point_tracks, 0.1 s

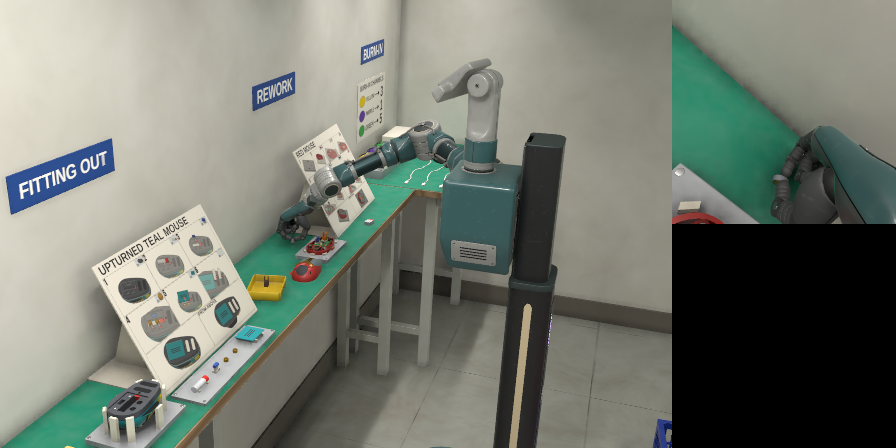R -132 54 2344, -2 94 35, -97 -10 24, 0, tips 17 36 106, 19 55 107, 6 43 73, -10 40 65, -22 39 59. Base. Camera 1656, 1 -94 -35
0: (291.6, 203.5, 2.302)
1: (294.9, 241.0, 2.341)
2: (288.6, 240.3, 2.346)
3: (0.017, 0.036, 0.106)
4: (0.019, 0.055, 0.107)
5: (0.006, 0.043, 0.073)
6: (-0.010, 0.040, 0.065)
7: (-0.022, 0.039, 0.059)
base: (0.000, 0.000, 0.000)

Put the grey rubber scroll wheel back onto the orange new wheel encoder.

0: (291.6, 203.5, 2.302)
1: (294.9, 241.0, 2.341)
2: (288.7, 240.3, 2.346)
3: (0.018, 0.038, 0.105)
4: (0.020, 0.052, 0.106)
5: (0.006, 0.043, 0.071)
6: (-0.010, 0.040, 0.062)
7: (-0.020, 0.039, 0.056)
